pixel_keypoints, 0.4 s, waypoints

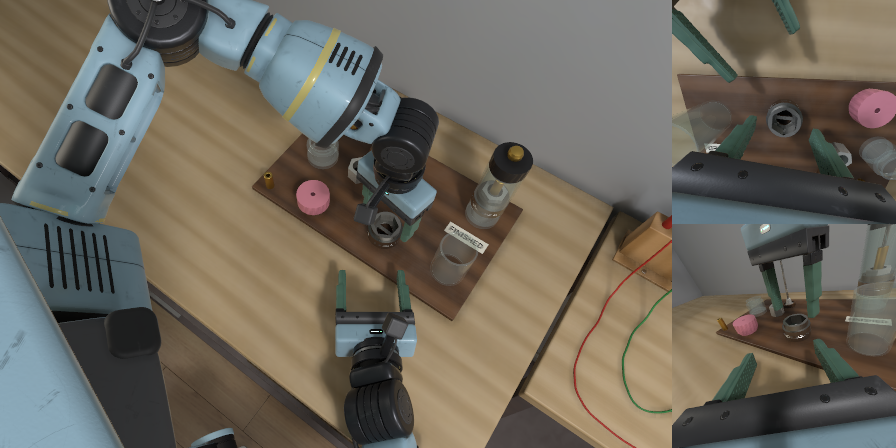R 55 87 771, 0 -73 68, 100 0 0, 80. L 84 -12 796, -1 47 89, -68 -65 34, 74. Base. Camera 774, 1 -46 -89

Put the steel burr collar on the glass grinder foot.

R538685500503581500566582500 L556447548528477541568531542
